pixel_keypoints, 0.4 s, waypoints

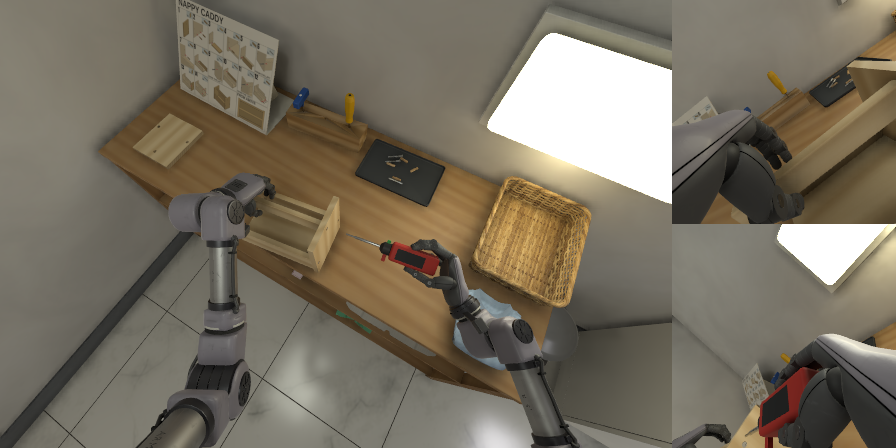R 176 75 660, -92 -36 15, 39 -89 24, 33, tips -1 21 122, 22 65 125, 5 73 126, -13 77 122, -32 65 109. L -187 -54 761, 10 27 96, -44 88 -20, 37, tips 15 -21 124, 23 -72 125, 5 -73 125, -13 -75 121, -34 -75 109. Base. Head 0 66. Camera 1608, 0 -41 -91

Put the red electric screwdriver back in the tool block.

R629578497574559500579536495t515547481i498476490m500482494r500493499l500500500 L407436480421476484431452482t500499500i500500500m500501500r500503500l500501500 B500500500 E496500
